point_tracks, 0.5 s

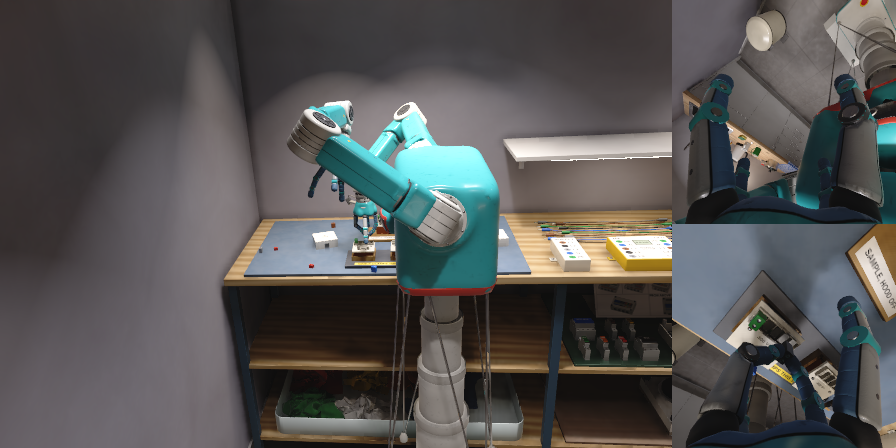R 114 32 1939, 11 93 36, 99 -6 -13, 4, tips 0 -8 121, 75 0 122, 0 9 123, -76 0 122. L 6 -81 1388, 0 99 -13, 14 13 98, 126, tips 0 73 123, 73 0 123, 0 -73 123, -73 0 123. Base. Camera 864, -7 -93 -37
0: (363.3, 200.9, 1.895)
1: (362.8, 232.0, 1.940)
2: (369.4, 231.6, 1.937)
3: (0.000, -0.008, 0.121)
4: (0.075, 0.000, 0.122)
5: (0.000, 0.009, 0.123)
6: (-0.076, 0.000, 0.122)
10: (337.4, 147.5, 1.404)
11: (340.9, 197.1, 1.460)
12: (333.4, 186.4, 1.316)
13: (0.000, 0.073, 0.123)
14: (0.073, 0.000, 0.123)
15: (0.000, -0.073, 0.123)
16: (-0.073, 0.000, 0.123)
base: (0.000, 0.000, 0.000)

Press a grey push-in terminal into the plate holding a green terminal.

0: (362.5, 206.7, 1.904)
1: (363.5, 237.6, 1.948)
2: (369.0, 237.1, 1.945)
3: (0.000, 0.025, 0.090)
5: (0.000, -0.034, 0.068)
10: (337.1, 147.5, 1.404)
11: (340.7, 197.2, 1.460)
12: (333.0, 186.5, 1.317)
